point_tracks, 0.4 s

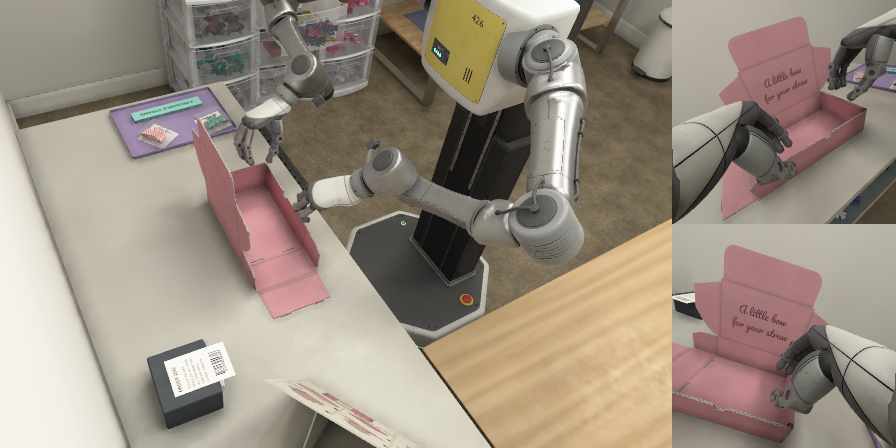R -184 -158 1390, -14 89 43, -88 9 -47, 33, tips 14 25 134, 25 73 136, 6 75 135, -11 74 131. L -53 -37 1327, -31 38 87, 93 -8 37, 22, tips 15 -32 134, 25 -70 135, 7 -70 135, -11 -70 131. Base. Camera 1095, 11 -65 -75
0: (262.6, 108.2, 1.338)
1: (268.7, 156.6, 1.402)
2: (248.1, 157.5, 1.378)
3: (0.014, 0.025, 0.134)
4: (0.025, 0.073, 0.136)
5: (0.006, 0.075, 0.135)
6: (-0.011, 0.074, 0.131)
10: (327.8, 183.5, 1.223)
11: (320.6, 206.1, 1.335)
12: (303.4, 207.3, 1.320)
13: (0.015, -0.032, 0.134)
14: (0.025, -0.070, 0.135)
15: (0.007, -0.070, 0.135)
16: (-0.011, -0.070, 0.131)
base: (0.000, 0.000, 0.000)

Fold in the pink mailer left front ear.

0: (258.5, 120.4, 1.354)
1: (275.8, 165.4, 1.416)
2: (260.5, 170.5, 1.400)
3: (0.015, 0.035, 0.132)
4: (0.024, 0.068, 0.134)
5: (0.006, 0.071, 0.134)
6: (-0.011, 0.075, 0.131)
10: (356.5, 182.1, 1.221)
11: (341.7, 213.3, 1.320)
12: (324.7, 210.4, 1.303)
13: (0.015, -0.031, 0.134)
15: (0.007, -0.069, 0.135)
